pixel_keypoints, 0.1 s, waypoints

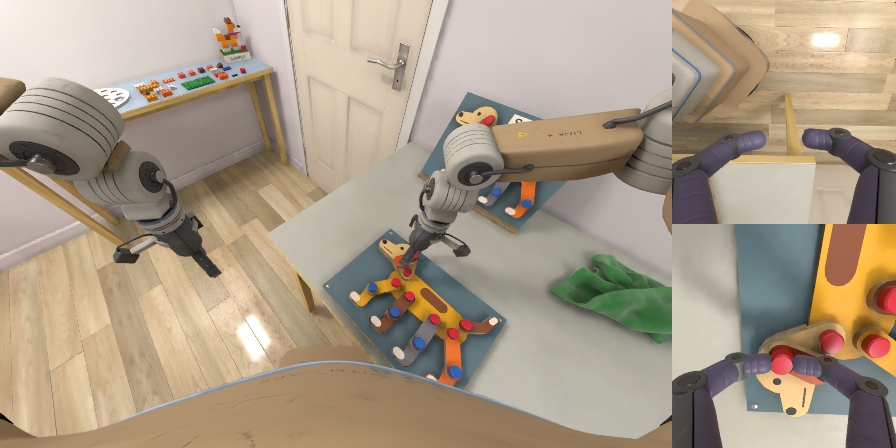R 196 84 574, 0 60 80, -74 54 -40, 15, tips 0 -18 129, 0 14 129. L -270 81 475, 0 59 81, -71 -57 41, 31, tips 0 24 130, 0 -23 131. Base. Head 0 53. Camera 554, 0 -59 -80

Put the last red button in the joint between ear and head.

R590508501577544495573551506t500504499i500494497 L341508502366543504380568498t500500500i500500500 B500500500 E501500
